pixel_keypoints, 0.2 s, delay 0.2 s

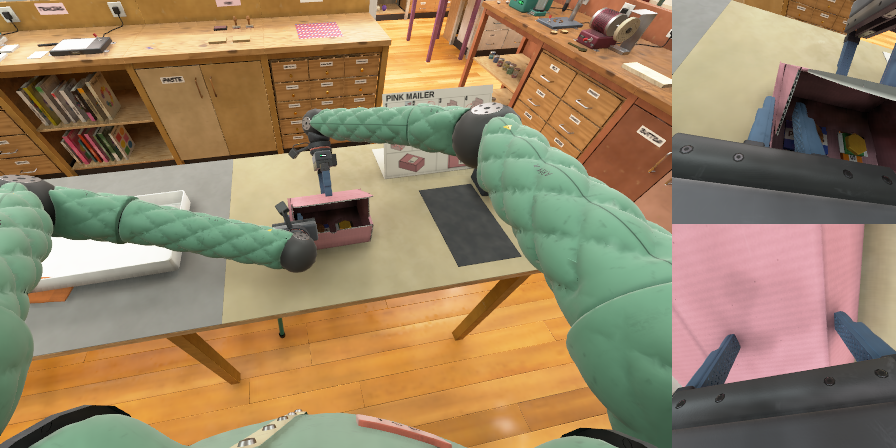R -31 -99 899, 14 98 12, -15 -10 98, 110. L -121 -15 824, -17 -37 91, 98 -16 12, 22. Base. Head 2 50. Camera 752, 0 -63 -77

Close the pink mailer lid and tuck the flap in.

R484394500492452500487452500 L463524382465506406458508409 B500500500
